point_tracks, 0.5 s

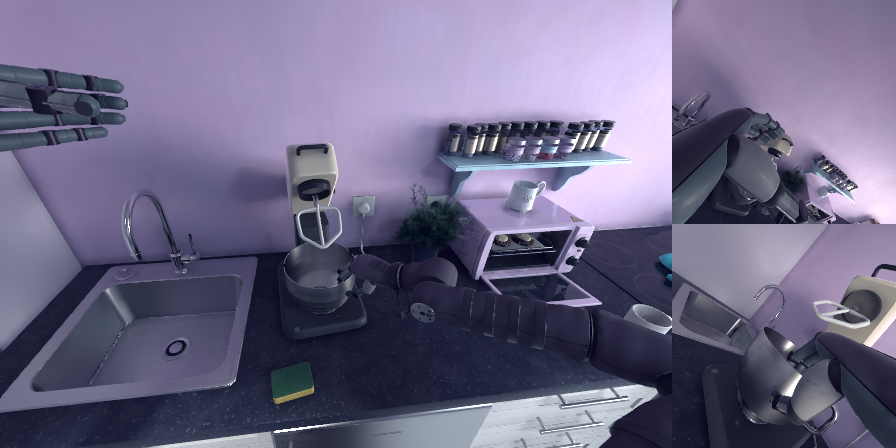R 27 175 762, -44 55 71, -75 -67 5, 0, tips 16 31 139, 21 47 140, 5 45 139, -12 46 136, -27 58 120. L -218 -116 263, 88 -12 45, 46 43 -78, 114, tips 15 24 137, 21 -109 141, 4 -109 141, -13 -110 136, -28 -111 118. Camera 700, 0 -85 -53
0: (368.8, 269.2, 0.677)
1: (347.8, 291.4, 0.761)
2: (342.2, 286.3, 0.762)
3: (0.016, 0.031, 0.139)
4: (0.021, 0.047, 0.140)
5: (0.005, 0.045, 0.139)
6: (-0.012, 0.046, 0.136)
7: (-0.027, 0.058, 0.120)
10: (-111.4, 82.8, 0.208)
11: (79.7, 104.9, 0.211)
12: (108.4, 91.2, 0.315)
13: (0.015, 0.024, 0.137)
14: (0.021, -0.109, 0.141)
15: (0.004, -0.109, 0.141)
16: (-0.013, -0.110, 0.136)
17: (-0.028, -0.111, 0.118)

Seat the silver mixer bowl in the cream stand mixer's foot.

0: (368.4, 268.1, 0.676)
1: (348.1, 291.0, 0.761)
2: (341.2, 284.8, 0.762)
3: (0.016, 0.028, 0.139)
4: (0.021, 0.050, 0.140)
5: (0.004, 0.048, 0.139)
6: (-0.013, 0.049, 0.136)
7: (-0.026, 0.060, 0.120)
10: (-22.0, 67.8, 0.240)
11: (148.5, 122.1, 0.259)
12: (149.1, 94.0, 0.355)
